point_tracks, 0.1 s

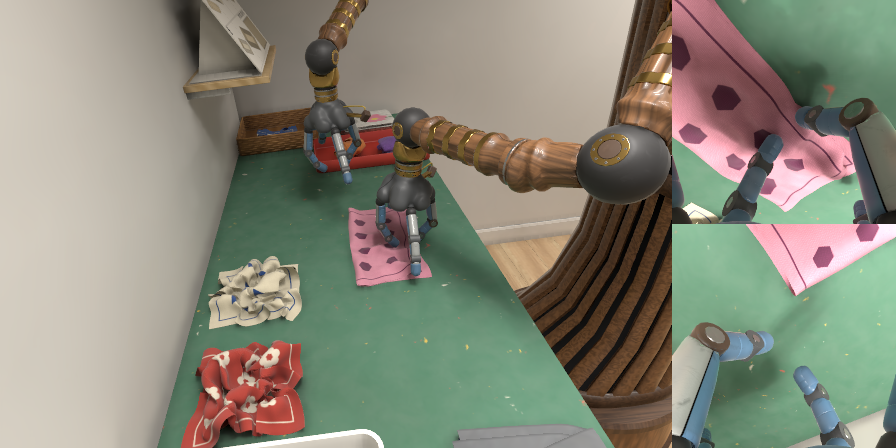R -5 -166 1231, 10 84 53, -96 22 -16, 39, tips 0 -29 178, 146 0 157, 0 30 178, -146 0 158. L 160 39 1083, 0 85 52, 100 -4 7, 26, tips 0 30 179, 146 0 157, 0 -15 179, -140 0 160. Base. Camera 644, -10 -84 -52
0: (328.3, 120.6, 1.168)
1: (343.5, 160.6, 1.235)
2: (322.9, 164.8, 1.226)
3: (0.000, -0.029, 0.178)
4: (0.146, 0.000, 0.157)
5: (0.000, 0.030, 0.178)
6: (-0.146, 0.000, 0.158)
10: (404.8, 195.0, 1.021)
11: (410.2, 238.5, 1.085)
12: (391.6, 239.4, 1.082)
13: (0.000, 0.030, 0.179)
14: (0.146, 0.000, 0.157)
15: (0.000, -0.015, 0.179)
16: (-0.140, 0.000, 0.160)
base: (0.000, 0.000, 0.000)

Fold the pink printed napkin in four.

0: (328.2, 120.7, 1.168)
1: (343.5, 160.6, 1.236)
2: (322.7, 164.9, 1.226)
10: (405.7, 196.4, 1.022)
11: (410.4, 239.8, 1.086)
12: (391.7, 240.5, 1.083)
16: (-0.141, 0.000, 0.160)
